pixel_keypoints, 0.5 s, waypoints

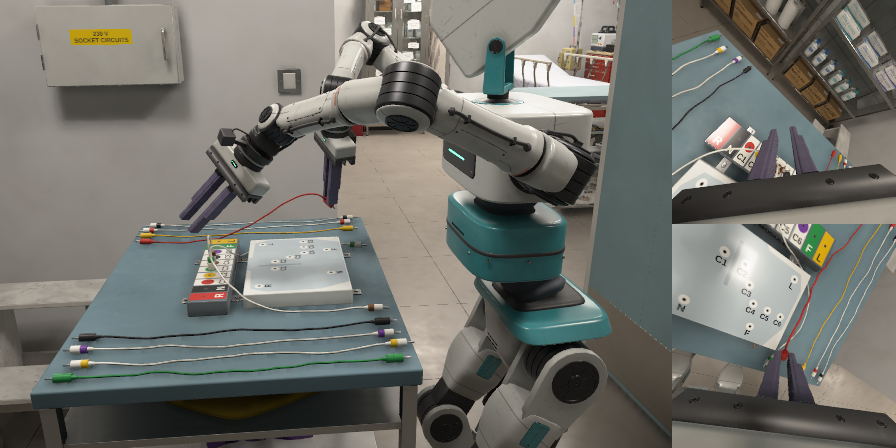R -13 -63 1381, -7 81 59, -38 -57 73, 13. L -279 -6 1161, -68 67 29, -59 -74 32, 23. Base. Camera 523, -2 -95 -32

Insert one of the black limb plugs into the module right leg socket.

R493404431466479411464472407 L367461447312511429331532459 B500500500
